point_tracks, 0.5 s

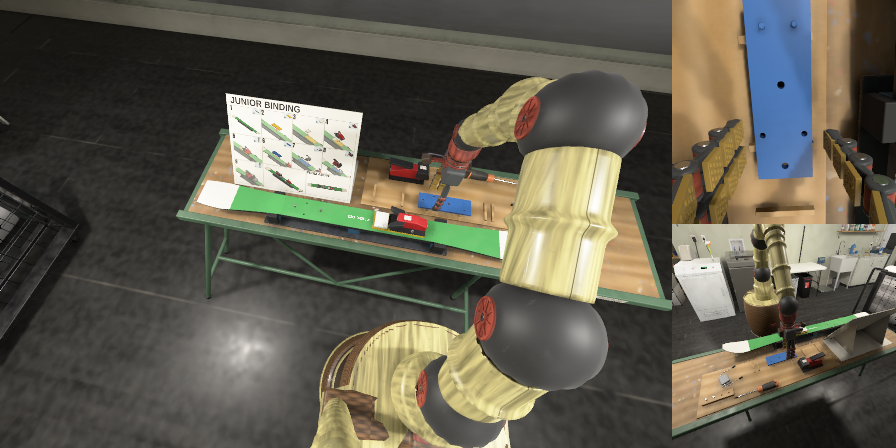R 332 -91 962, 0 46 89, -20 87 -46, 72. Base. Camera 871, 0 -46 -89
0: (448.5, 172.8, 0.855)
1: (436.6, 184.0, 0.983)
2: (435.3, 207.1, 0.941)
base: (0.000, 0.000, 0.000)

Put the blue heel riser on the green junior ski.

0: (446.4, 176.7, 0.873)
1: (435.0, 187.3, 1.000)
2: (433.7, 210.1, 0.958)
